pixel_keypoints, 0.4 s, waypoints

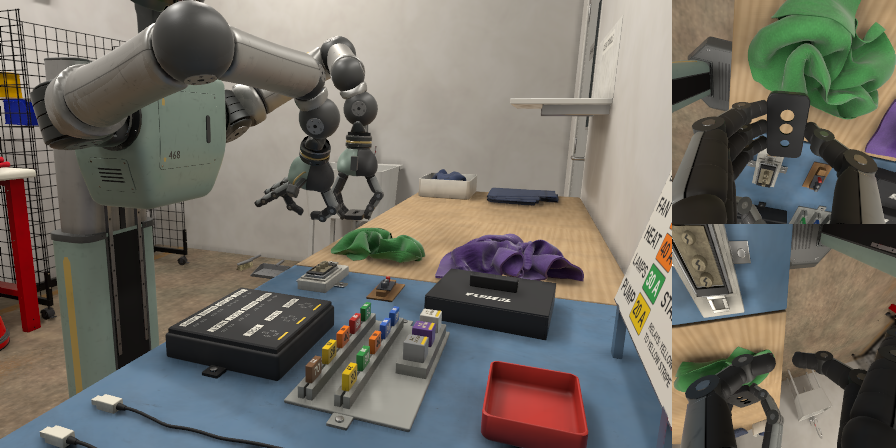R -63 -17 1070, -14 77 62, -93 -32 18, 16, tips 0 -18 129, 23 103 129, 0 16 130, -23 103 129. L 44 -30 1166, -5 98 22, 98 9 -19, 36, tips 0 29 145, 23 -24 146, 0 -24 146, -23 -24 147. Base. Camera 324, 1 -98 -20

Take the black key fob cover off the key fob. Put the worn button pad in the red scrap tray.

R482422495487509459472505464t500500500i500499500m500500500r500499500 L521403500526480501509478499t500476492i500515495m500515495r500515495 B500500500
